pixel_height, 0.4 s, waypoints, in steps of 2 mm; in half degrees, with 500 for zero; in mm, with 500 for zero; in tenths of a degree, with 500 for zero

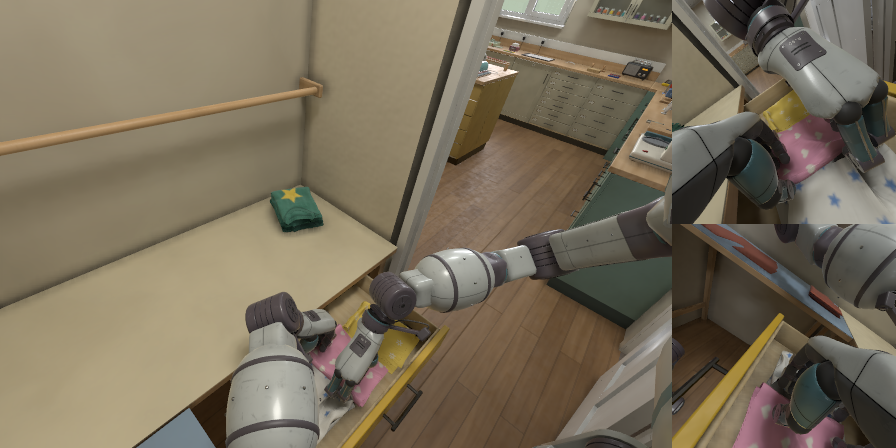R 127 785 388, -1 100 0, -69 -1 -72, 28, tips 21 34 153, 30 82 155, 6 82 155. L 37 782 472, 0 100 0, -69 0 -72, 27, tips 21 -34 153, 30 -82 154, 6 -82 154. Base. Camera 1526, 7 61 79, 99 -12 0

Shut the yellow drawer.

R350381380499500500499t500500500i500500500m499500500 L314347382501500500499t500500499i500501500m500500500 B500500500
